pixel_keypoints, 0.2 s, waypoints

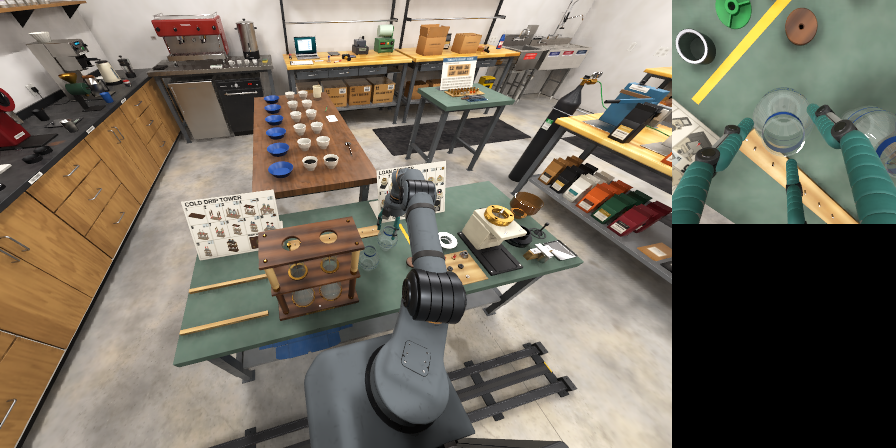R 257 29 1083, 0 68 74, 23 72 -66, 82. Base. Camera 952, 0 -68 -73

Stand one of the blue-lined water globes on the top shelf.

R556481500549500490555515511
